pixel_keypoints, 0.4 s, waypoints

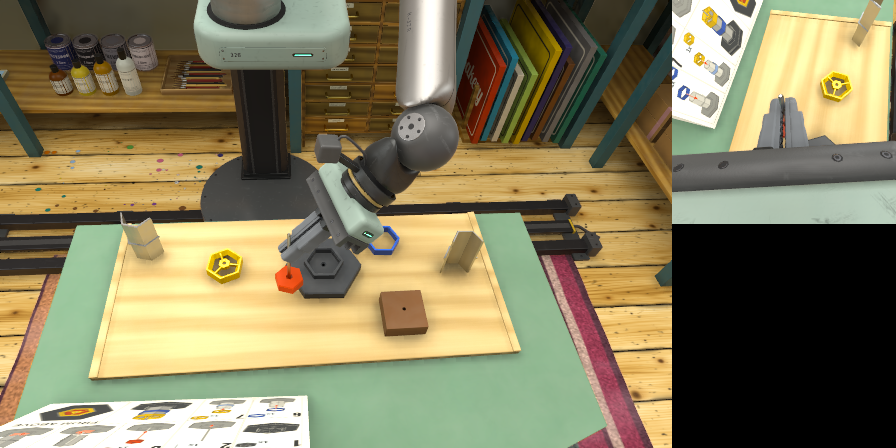R -59 34 625, -72 60 34, -35 -74 57, 3. Camera 1401, 5 -62 -78

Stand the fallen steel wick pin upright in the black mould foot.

R543396585492501571485488564
